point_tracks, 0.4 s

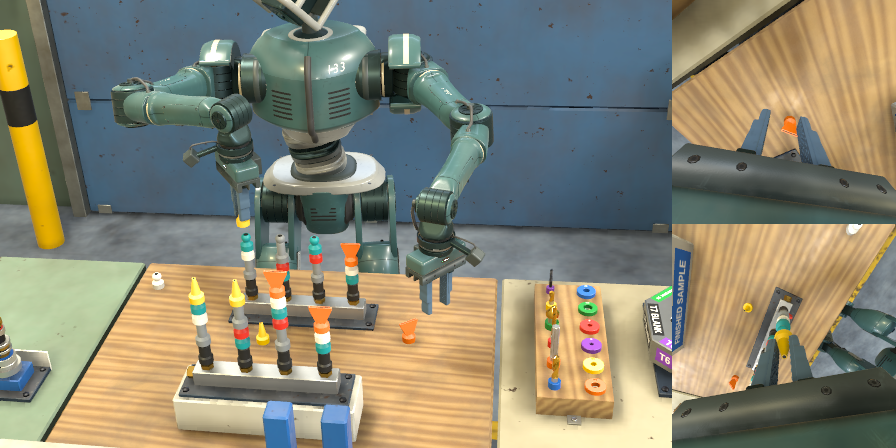R -183 -24 1899, 4 86 52, -46 -44 77, 15. L 189 148 1839, 5 86 51, -78 35 -52, 36. Base. Camera 1179, -6 -86 -51
0: (234.9, 155.7, 1.837)
1: (244.3, 214.5, 1.885)
2: (237.5, 206.7, 1.912)
10: (435.1, 247.4, 1.778)
11: (424.1, 307.2, 1.824)
12: (445.5, 295.6, 1.853)
base: (0.000, 0.000, 0.000)

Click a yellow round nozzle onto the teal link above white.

0: (236.8, 165.1, 1.847)
1: (245.5, 222.6, 1.898)
2: (240.0, 216.3, 1.920)
10: (435.4, 247.4, 1.778)
11: (424.4, 307.1, 1.824)
12: (445.7, 295.6, 1.853)
